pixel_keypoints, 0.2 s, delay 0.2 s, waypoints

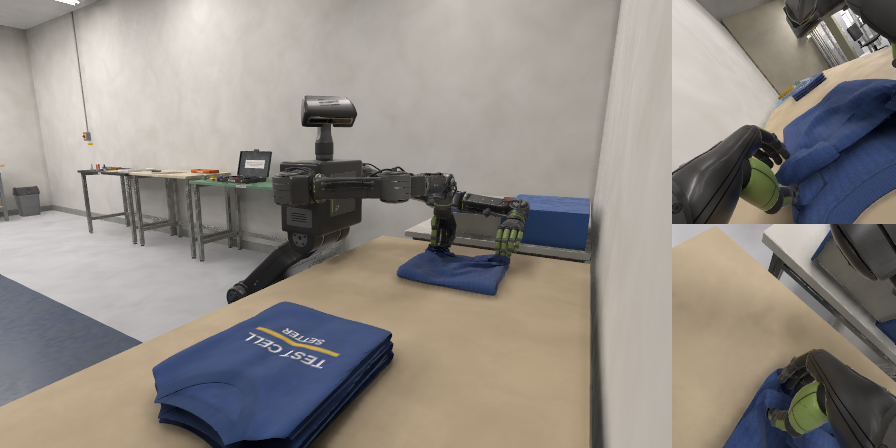R 354 73 1369, -26 95 -20, 48 30 83, 36, tips 15 21 125, 21 73 125, 4 72 125, -12 72 122, -27 75 109. L 536 98 1246, -28 94 -22, 47 33 82, 36, tips 15 -21 124, 21 -73 125, 4 -72 125, -13 -73 122, -28 -75 110. Base. Camera 1202, 0 -98 -21

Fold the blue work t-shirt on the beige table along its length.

R604479493594524493599530500t500499500i499500500m500500500r500500500l500499500 L668489495664544496662539502t500500500i500499500m500499500r500500500l500500500 B500499500
